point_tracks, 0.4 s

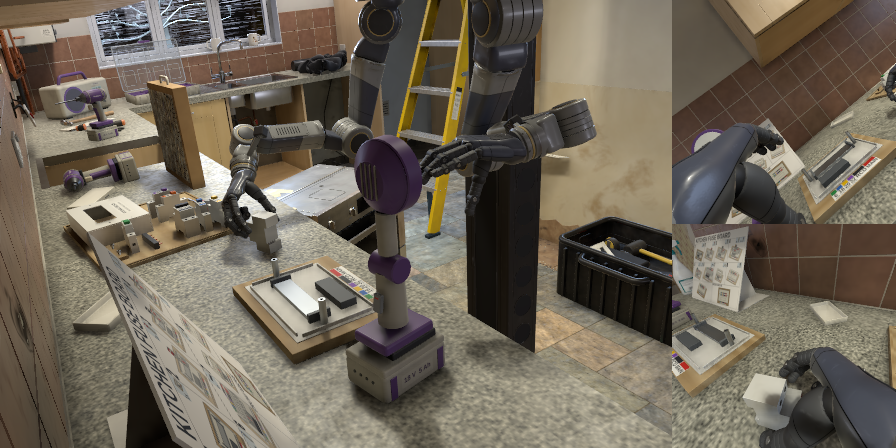R -168 -1 1220, 58 80 -15, -65 35 -68, 70, tips 15 4 125, 24 89 126, 7 89 125, -10 40 66, -21 39 59. L 182 -53 921, -54 82 17, 81 46 38, 96, tips 15 12 123, 21 -106 124, 4 -106 125, -13 -107 122, -28 -104 102. Base. Camera 1402, -10 -92 -37
0: (228.6, 179.9, 1.238)
1: (273.5, 215.9, 1.250)
2: (243.3, 229.9, 1.189)
3: (0.015, 0.004, 0.125)
4: (0.024, 0.089, 0.126)
5: (0.007, 0.089, 0.125)
6: (-0.010, 0.040, 0.066)
7: (-0.021, 0.039, 0.059)
10: (486.5, 130.1, 0.902)
11: (469.0, 207.6, 0.943)
12: (418.1, 174.3, 0.900)
13: (0.015, 0.012, 0.123)
14: (0.021, -0.106, 0.124)
15: (0.004, -0.106, 0.125)
16: (-0.013, -0.107, 0.122)
17: (-0.028, -0.104, 0.102)
base: (0.000, 0.000, 0.000)

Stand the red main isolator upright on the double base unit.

0: (229.5, 182.2, 1.238)
1: (274.6, 217.8, 1.250)
2: (244.4, 232.0, 1.189)
3: (0.015, 0.005, 0.125)
5: (0.006, 0.090, 0.125)
10: (486.5, 130.1, 0.902)
11: (468.9, 207.6, 0.943)
12: (418.0, 174.3, 0.899)
